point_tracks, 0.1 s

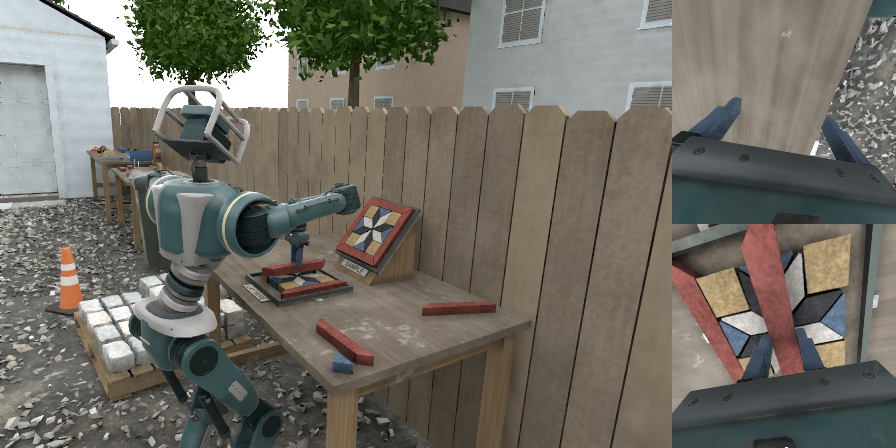R -148 141 1683, -4 98 22, -53 -21 82, 34. L -414 81 1872, -3 97 22, -87 8 -49, 110. Base. Camera 623, 3 -97 -23
0: (296.1, 229.6, 1.657)
1: (298.8, 262.8, 1.661)
2: (292.2, 258.8, 1.705)
10: (235.0, 214.2, 1.845)
11: (220.0, 244.1, 1.840)
12: (250.5, 240.8, 1.903)
base: (0.000, 0.000, 0.000)

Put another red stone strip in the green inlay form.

0: (289.6, 225.9, 1.707)
1: (290.3, 256.8, 1.726)
2: (287.9, 255.4, 1.742)
10: (234.9, 214.3, 1.845)
11: (219.9, 244.2, 1.840)
12: (250.4, 240.9, 1.903)
